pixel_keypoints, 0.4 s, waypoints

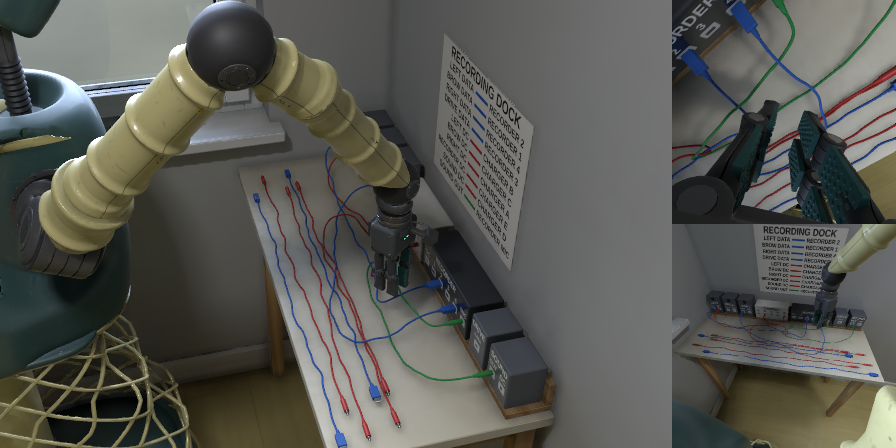R 109 109 1581, 1 81 59, -62 47 -63, 23. Base. Camera 1904, 0 -81 -59

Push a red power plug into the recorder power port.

R549558447557628446538639453 B500500500
